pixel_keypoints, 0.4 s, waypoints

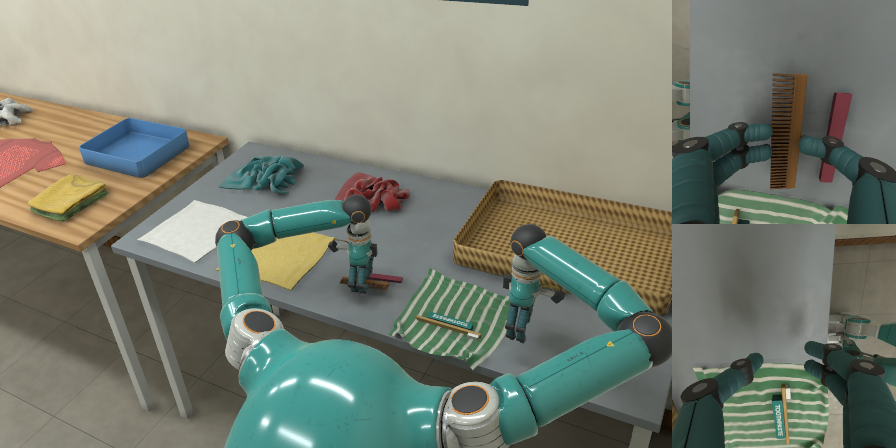R 413 227 1500, 10 82 57, -50 53 -68, 45, tips 0 -32 146, 12 30 147, -12 30 147. L 73 157 1756, 10 82 57, 32 -56 76, 25, tips 0 23 129, 12 -19 130, -12 -19 130. Base. Camera 1153, -10 -82 -56

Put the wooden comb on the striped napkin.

Rt500500500i500500500m500499500 L536535481541585479538597485t500496499i500503499m500503499 B500500500
